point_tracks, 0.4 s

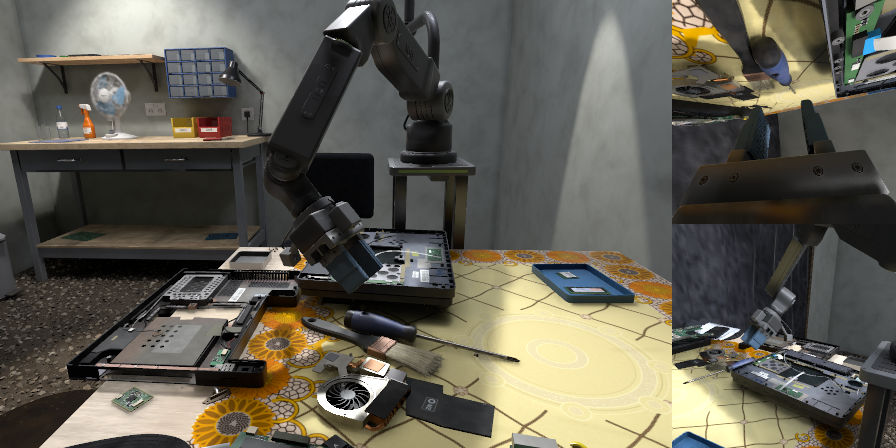R 36 71 608, 62 77 -15, 48 -23 85, 39. Camera 1032, -2 -97 -25
0: (308.6, 208.2, 0.626)
1: (351.3, 279.9, 0.583)
2: (369.2, 266.2, 0.633)

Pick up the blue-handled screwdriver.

0: (306.9, 235.2, 0.620)
1: (357.9, 304.4, 0.585)
2: (371.2, 288.5, 0.631)
